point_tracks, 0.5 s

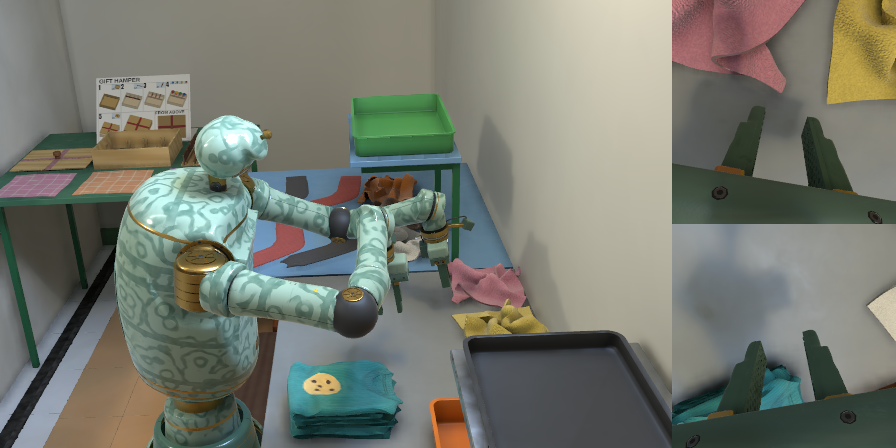R 120 186 1770, 19 90 40, 98 -14 -17, 33. L 278 138 2016, 25 87 43, -9 46 -88, 33. Base. Camera 1027, -5 -92 -40
0: (379.3, 259.3, 1.722)
1: (376.9, 307.9, 1.774)
2: (400.3, 305.0, 1.765)
10: (435.4, 236.7, 1.964)
11: (444.7, 282.8, 1.992)
12: (444.0, 271.9, 2.039)
base: (0.000, 0.000, 0.000)

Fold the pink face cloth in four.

0: (379.3, 259.3, 1.722)
1: (376.9, 307.9, 1.774)
2: (400.3, 305.1, 1.765)
10: (445.3, 239.5, 1.973)
11: (453.8, 285.5, 2.001)
12: (446.7, 275.9, 2.049)
